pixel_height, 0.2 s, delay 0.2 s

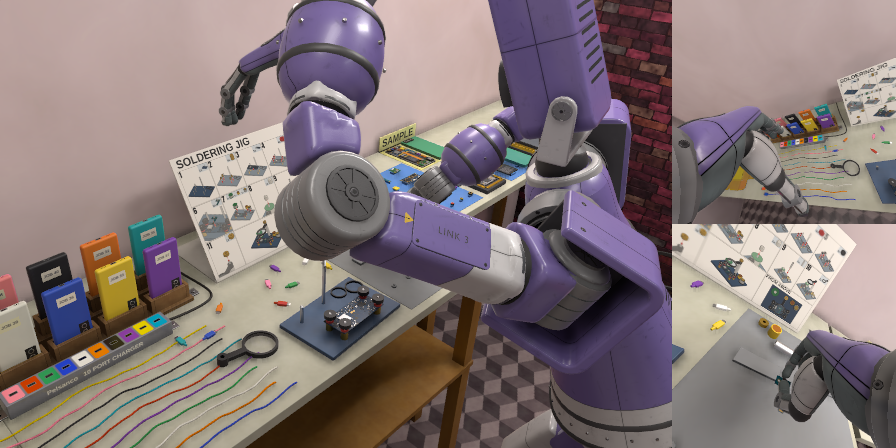R 154 832 1294, -1 100 1, -62 -2 78, 0, tips 17 35 107, 19 55 108, 7 43 71, -10 41 62. L -78 336 834, 0 100 0, 94 0 -34, 96, tips 15 12 123, 21 -106 124, 4 -106 125, -13 -107 122. Base. Camera 877, 1 52 85, 100 -3 0

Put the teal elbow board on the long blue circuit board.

R382256062499493499501t500502499i500499499m500500501r500500500 L273118541
